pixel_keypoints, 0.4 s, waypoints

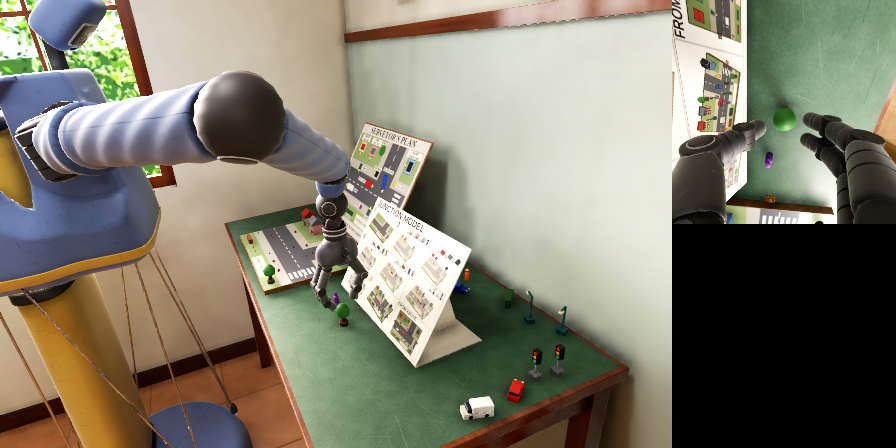R 15 192 1106, 9 91 40, -90 25 -36, 47, tips 0 -35 176, 15 34 178, -15 34 178. Base. Camera 702, -10 -91 -39

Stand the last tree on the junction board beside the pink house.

R502566513516619511496629514t500500500i500500500m500500500 B500500500
